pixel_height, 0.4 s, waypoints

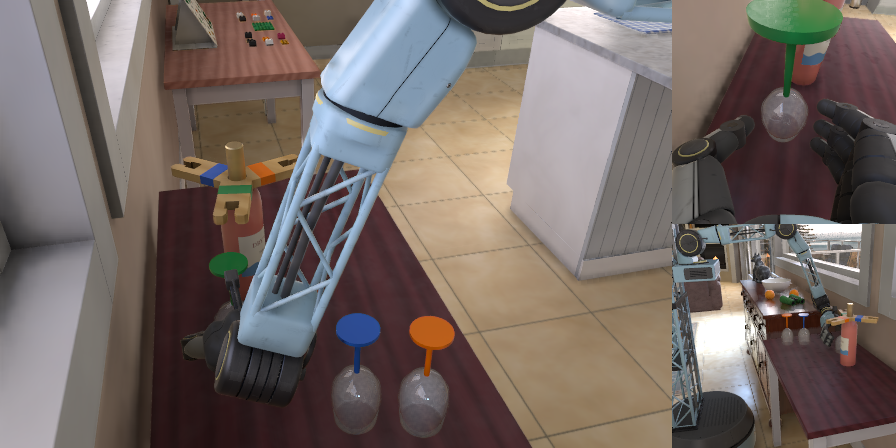R -152 631 668, -25 57 78, 95 -1 30, 82, tips 0 -53 175, 30 52 178, 0 52 178, -30 52 178. Camera 695, 0 54 84, 100 0 0

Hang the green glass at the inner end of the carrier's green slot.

R235327049500500500471t500515500i500482500m500494500r500483500
